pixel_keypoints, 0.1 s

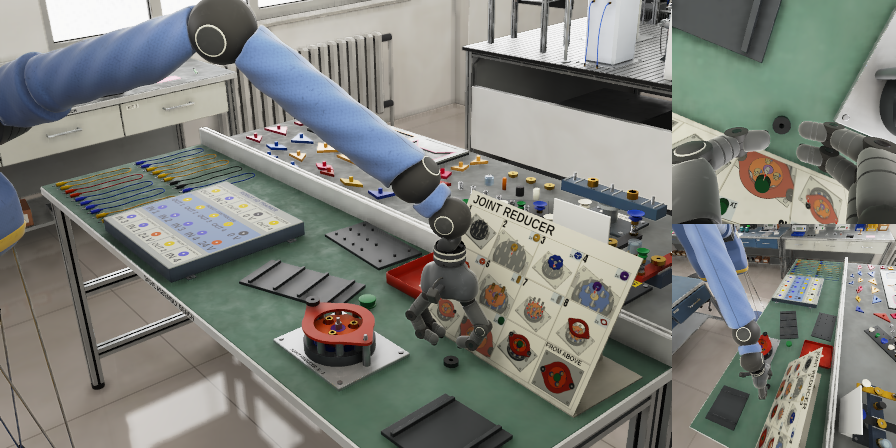R 219 229 1527, 5 91 41, -83 -19 53, 31, tips 0 -28 158, 15 26 160, -15 26 160. Base. Camera 905, -6 -91 -41

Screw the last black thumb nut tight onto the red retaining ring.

R612605505623690505600680505t500500500i500500500m500500500 B500500500
